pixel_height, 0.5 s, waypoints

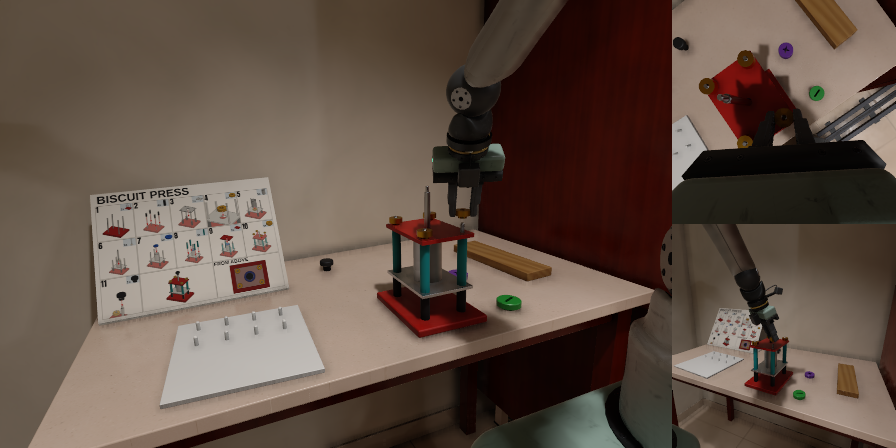R 225 162 705, 8 90 42, 98 0 -20, 26. Base. Camera 387, -1 24 97, 100 6 0

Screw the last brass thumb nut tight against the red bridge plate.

R462211218500500500490 B500500500
